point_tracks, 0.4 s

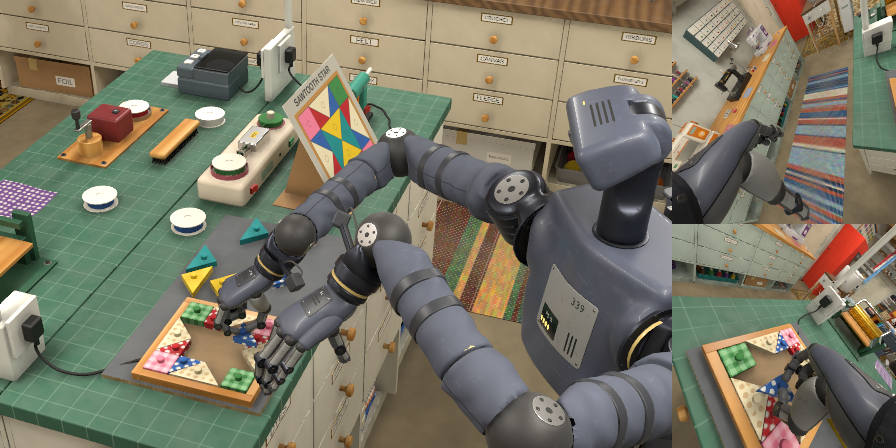R -172 200 1748, -1 83 56, -98 11 -18, 2, tips 18 34 106, 19 58 108, 6 45 63, -10 42 56, -22 41 51. L -44 195 1314, -1 83 56, 94 -19 30, 96, tips 15 12 123, 21 -106 124, 4 -106 125, -13 -107 122, -28 -104 102. Camera 2064, 1 -83 -56
0: (238.0, 280.2, 1.681)
1: (247.2, 331.7, 1.750)
2: (234.9, 333.3, 1.746)
3: (0.018, 0.034, 0.106)
4: (0.019, 0.058, 0.108)
5: (0.006, 0.045, 0.063)
6: (-0.010, 0.042, 0.056)
7: (-0.022, 0.041, 0.051)
10: (301.9, 295.6, 1.248)
11: (342.1, 354.8, 1.332)
12: (262.3, 374.4, 1.297)
13: (0.015, 0.012, 0.123)
14: (0.021, -0.106, 0.124)
15: (0.004, -0.106, 0.125)
16: (-0.013, -0.107, 0.122)
17: (-0.028, -0.104, 0.102)

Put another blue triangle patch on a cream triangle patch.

0: (233.8, 297.6, 1.657)
1: (242.6, 349.0, 1.727)
2: (231.6, 351.0, 1.722)
3: (0.019, 0.042, 0.103)
4: (0.020, 0.049, 0.103)
5: (0.006, 0.044, 0.063)
7: (-0.021, 0.040, 0.052)
10: (301.9, 295.9, 1.248)
11: (342.1, 355.0, 1.332)
12: (262.4, 374.7, 1.297)
